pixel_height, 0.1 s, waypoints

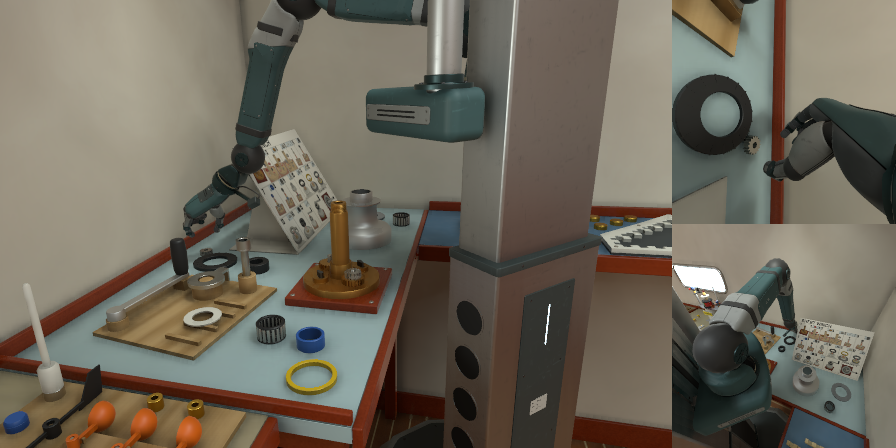R -343 342 1078, -19 84 51, -92 3 -40, 29, tips 15 16 124, 15 76 125, 6 44 74. Base. Camera 408, -1 30 95, 100 4 0

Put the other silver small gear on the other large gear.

R204233055504498505498t500502499i500498499m500500499 B500500500
